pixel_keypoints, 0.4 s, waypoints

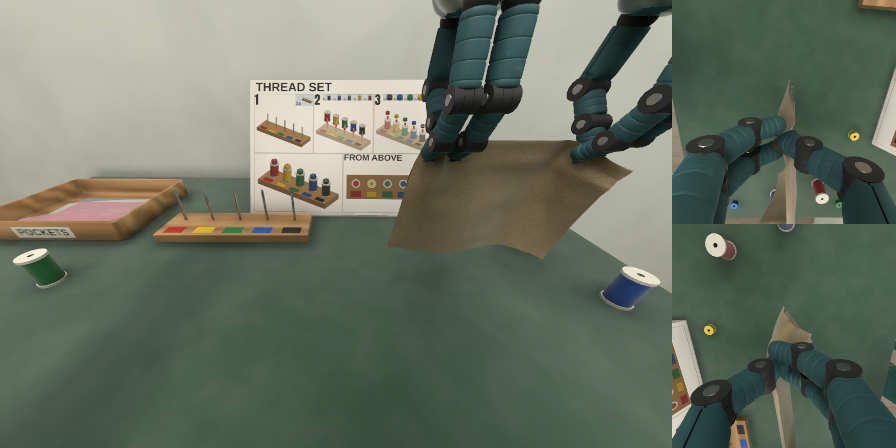R 234 -73 200, -1 81 58, 0 58 -81, 0, tips 0 -4 145, 12 -4 145, -12 4 148. L 95 -72 200, 2 82 57, 1 -57 82, 0, tips 0 4 142, 12 -6 145, -12 -7 145. Base. Head 3 32. Camera 258, 0 -85 -53

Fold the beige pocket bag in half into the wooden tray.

R881103500t500525484i500485491m500476487 Lt500484491i500515493m500515493 B500531500
